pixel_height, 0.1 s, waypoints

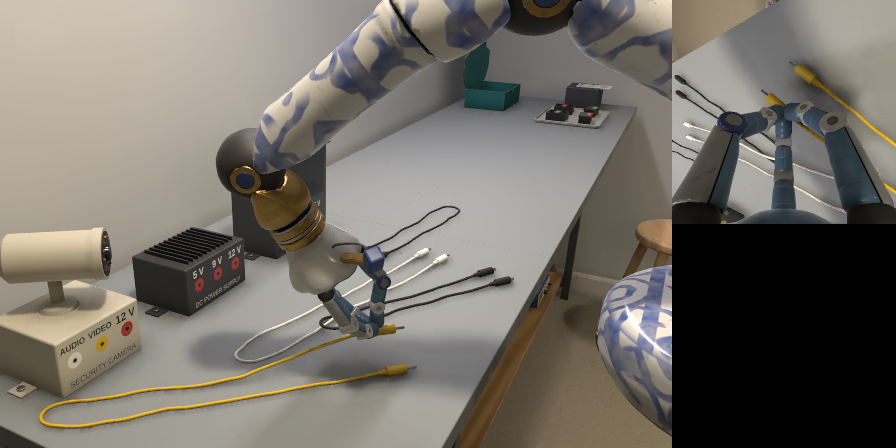R 45 402 702, 52 84 15, -81 54 -23, 0, tips 0 -7 145, 7 3 146, -6 3 146. Base. Camera 455, 0 36 93, 100 -1 0

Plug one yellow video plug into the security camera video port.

R363318060500500500502t500511494i484492489m516491489 B500500500
